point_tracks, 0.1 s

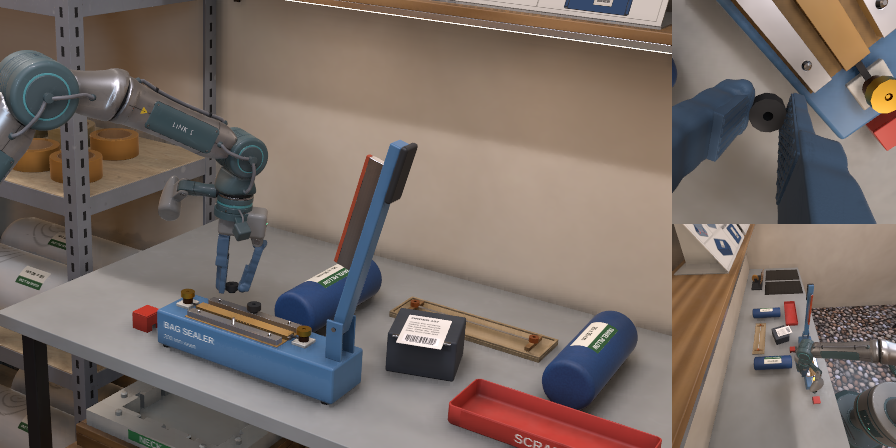R -198 109 1880, -14 93 33, -99 -12 -6, 22. Base. Camera 854, 4 -94 -34
0: (231.7, 221.3, 1.840)
1: (236.5, 285.0, 1.881)
2: (213.2, 282.2, 1.878)
base: (0.000, 0.000, 0.000)

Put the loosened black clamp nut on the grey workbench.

0: (231.4, 239.0, 1.876)
1: (229.5, 299.8, 1.919)
2: (219.5, 296.8, 1.924)
